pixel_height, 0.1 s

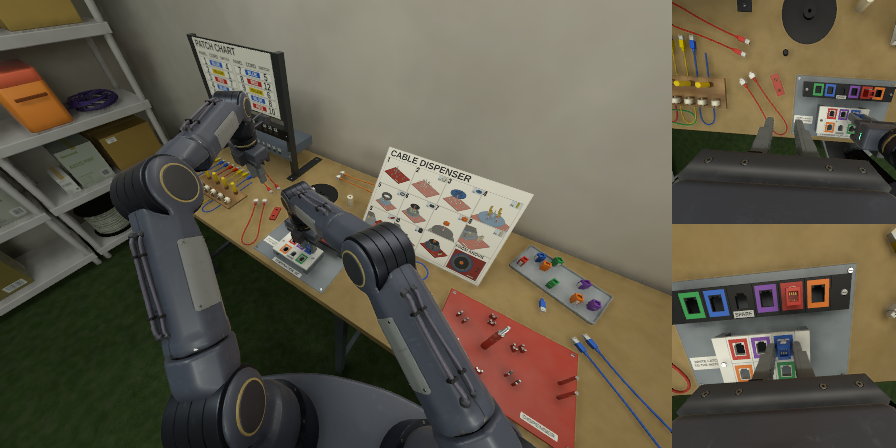R -85 640 495, 5 100 7, 82 0 -58, 24. L -239 465 634, 3 99 13, 80 6 -60, 29. Base. Camera 692, 0 73 68, 100 0 0

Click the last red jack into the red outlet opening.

R308243067500500500500 L257180227 B500500500
